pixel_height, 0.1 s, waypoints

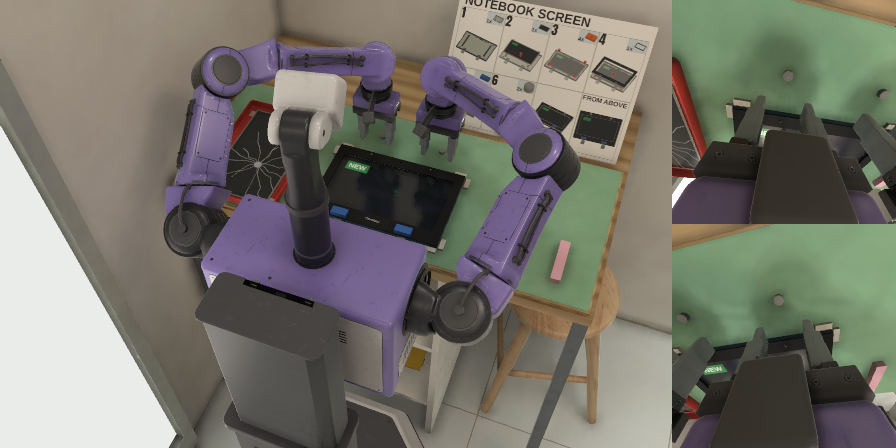R 159 1176 1139, 0 100 -1, 92 0 -39, 50. L 25 1176 1196, -1 100 -1, 92 0 -39, 51. Base. Camera 1228, -5 78 62, 100 6 0

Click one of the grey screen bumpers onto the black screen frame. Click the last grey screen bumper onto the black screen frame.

R442141044502501499500 L381126044501500500500 B500500500
